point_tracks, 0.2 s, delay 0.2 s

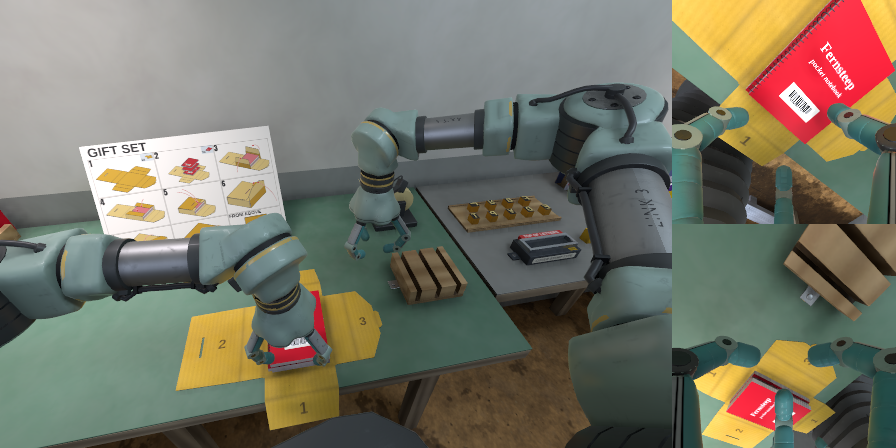R 73 52 633, 0 81 58, 30 56 -78, 48, tips 0 -32 132, 28 16 133, -28 16 133. L -68 199 506, 5 70 71, 4 -71 70, 80, tips 0 54 147, 40 -23 147, -39 -23 147. Base. Camera 552, 0 -78 -62
0: (374.1, 198.8, 0.563)
1: (363.9, 238.5, 0.659)
2: (376.4, 258.6, 0.607)
3: (0.000, -0.032, 0.132)
4: (0.028, 0.016, 0.133)
5: (-0.028, 0.016, 0.133)
10: (281.6, 305.6, 0.421)
11: (298.0, 314.4, 0.541)
12: (289.8, 374.2, 0.470)
13: (0.000, 0.054, 0.147)
14: (0.040, -0.023, 0.147)
15: (-0.039, -0.023, 0.147)
base: (0.000, 0.000, 0.000)

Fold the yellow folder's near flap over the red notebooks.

0: (334.7, 216.2, 0.554)
1: (333.1, 262.1, 0.636)
2: (335.4, 281.3, 0.575)
3: (0.000, -0.032, 0.133)
5: (-0.027, 0.016, 0.133)
10: (287.4, 347.1, 0.383)
11: (283.7, 345.6, 0.500)
12: (310.8, 395.8, 0.455)
13: (0.000, 0.045, 0.147)
14: (0.031, -0.018, 0.146)
15: (-0.030, -0.018, 0.146)
